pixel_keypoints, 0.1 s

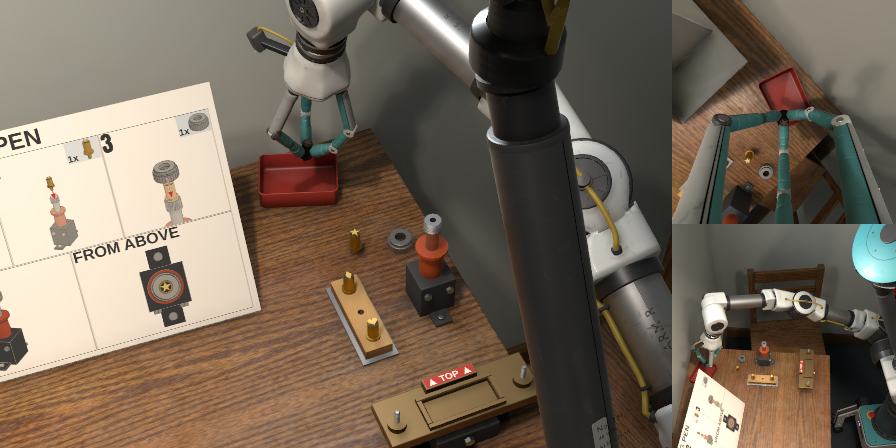R -38 -104 1493, -10 52 85, 80 -46 38, 9, tips 0 -11 199, 10 5 199, -9 5 199. Base. Camera 1134, -4 -67 -74

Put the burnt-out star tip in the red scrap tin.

R469307518455390519466380517t500509497i486492495m514494495 B500500500
